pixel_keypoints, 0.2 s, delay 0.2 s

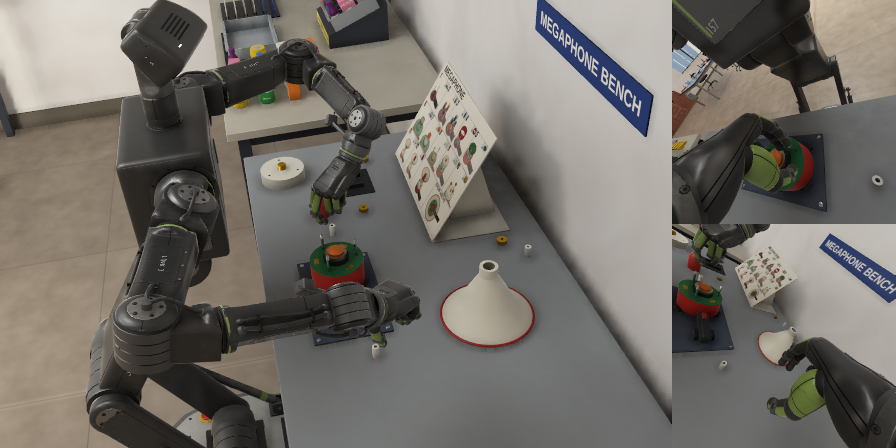R 98 179 1372, 20 67 72, 54 -69 49, 51, tips 15 13 125, 24 80 126, 6 79 125, -10 40 66, -22 39 59. L -11 -25 1751, 7 79 61, 77 -43 47, 29, tips 15 -26 123, 23 -70 125, 6 -71 125, -10 -40 65, -22 -39 59. Base. Camera 1163, -8 -80 -59

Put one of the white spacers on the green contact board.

R544588500543674499566626501t500500500i500500500m500500500r500500500l500500500 L488395557499451556486468551t500503501i500499501m500500500r500500501l501500501 B500500500
